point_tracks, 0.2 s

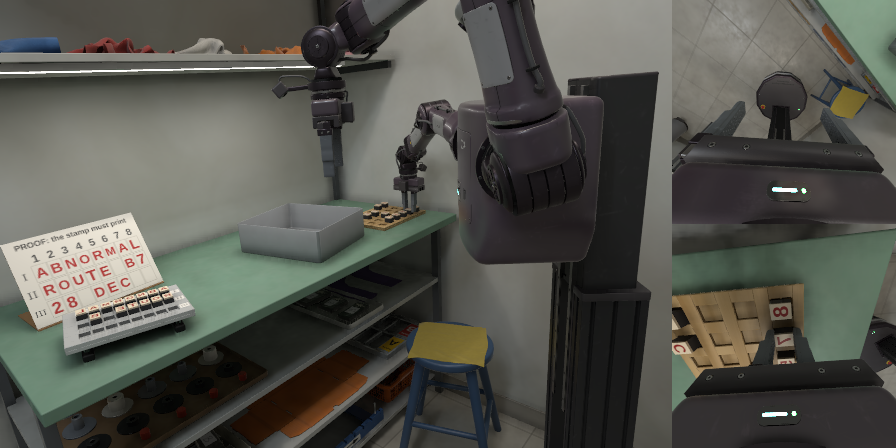R 282 -59 1718, 8 96 27, 73 13 -68, 26. L -4 -112 851, 9 96 27, 13 -28 95, 110. Base. Camera 469, -8 -96 -27
0: (407.5, 176.6, 1.685)
1: (403.7, 206.9, 1.733)
2: (413.7, 208.2, 1.702)
10: (327.2, 98.5, 0.818)
11: (337.0, 158.9, 0.912)
12: (328.1, 169.7, 0.789)
base: (0.000, 0.000, 0.000)

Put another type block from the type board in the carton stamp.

0: (407.4, 174.5, 1.683)
1: (404.4, 205.0, 1.728)
2: (412.9, 206.0, 1.702)
10: (327.3, 98.5, 0.818)
11: (337.0, 159.0, 0.912)
12: (328.1, 169.7, 0.789)
